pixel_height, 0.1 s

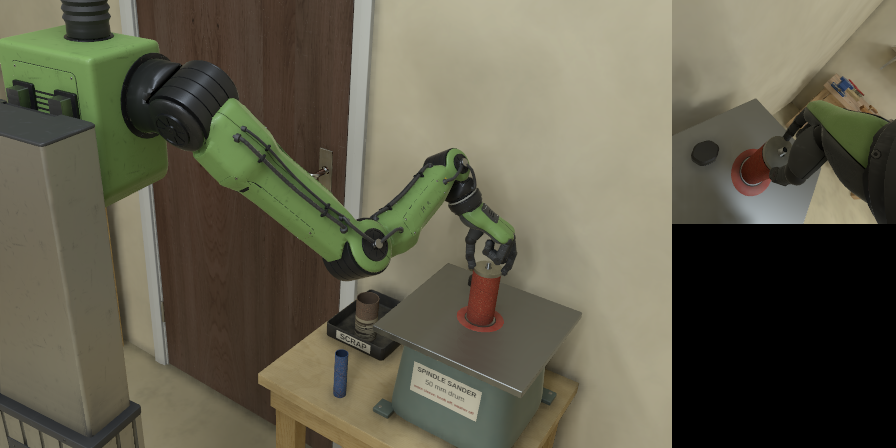R 328 701 1183, 0 100 0, 95 0 -32, 31, tips 15 16 124, 15 77 125, 7 45 63, -10 43 56. Base. Camera 1057, 2 46 89, 100 -4 0

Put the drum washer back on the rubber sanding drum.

R488265357500500500503t500497500i500502500m500500500r500500500 B500500500
